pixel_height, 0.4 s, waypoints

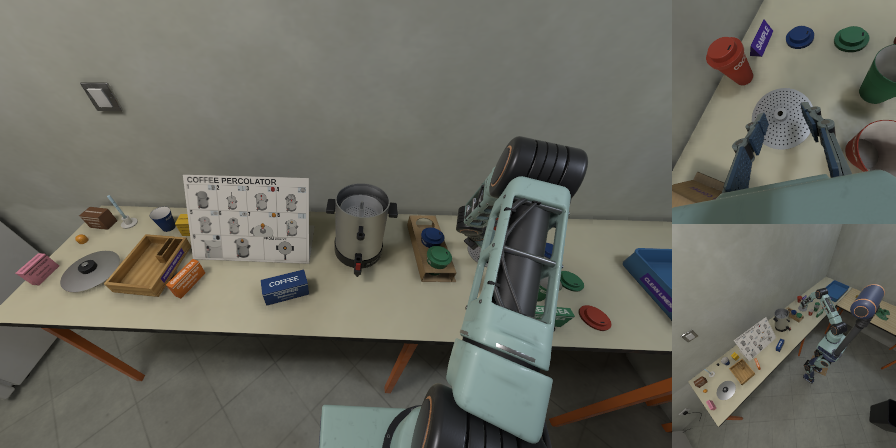R 536 705 598, 62 73 29, 43 0 -90, 60. Base. Camera 772, 0 71 71, 100 0 0

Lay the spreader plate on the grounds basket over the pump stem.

R489246063500500500500 B500500500
